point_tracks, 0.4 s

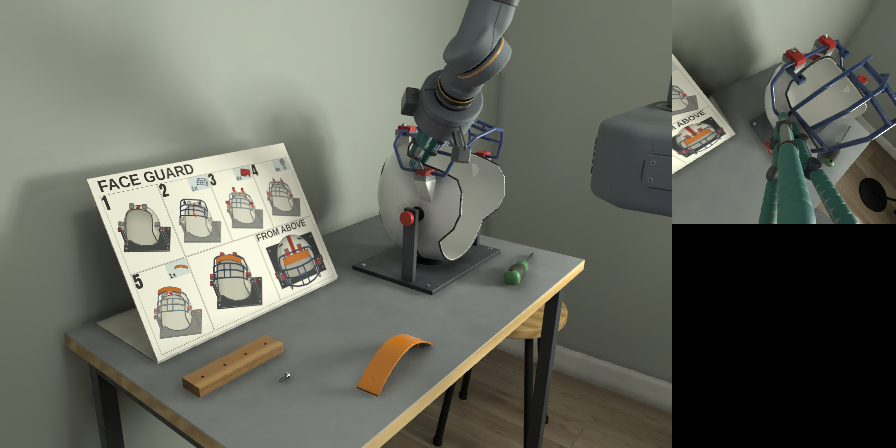R 155 -128 1063, -15 38 91, 56 -73 39, 11. Camera 472, 0 -95 -31
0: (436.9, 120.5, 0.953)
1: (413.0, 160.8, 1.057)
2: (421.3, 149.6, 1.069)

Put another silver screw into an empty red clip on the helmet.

0: (437.0, 121.9, 0.953)
1: (413.6, 161.6, 1.057)
2: (421.0, 151.6, 1.068)
